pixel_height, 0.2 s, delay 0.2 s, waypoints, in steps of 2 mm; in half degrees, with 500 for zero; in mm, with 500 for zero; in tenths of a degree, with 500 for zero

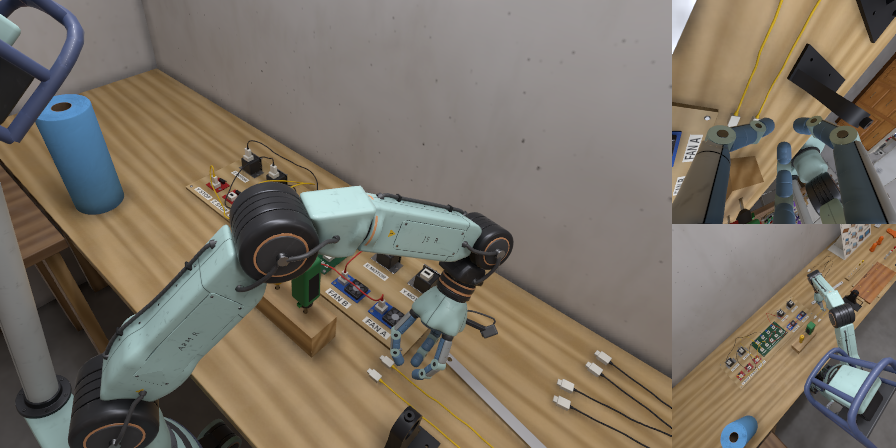R 164 721 411, -37 84 -40, -57 -54 -62, 26, tips 0 -21 147, 18 10 146, -18 11 146. Base. Camera 1679, 3 69 73, 100 -4 0

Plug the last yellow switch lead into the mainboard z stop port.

R406357476512479506504t500498500i502501500m498501500 B500500500
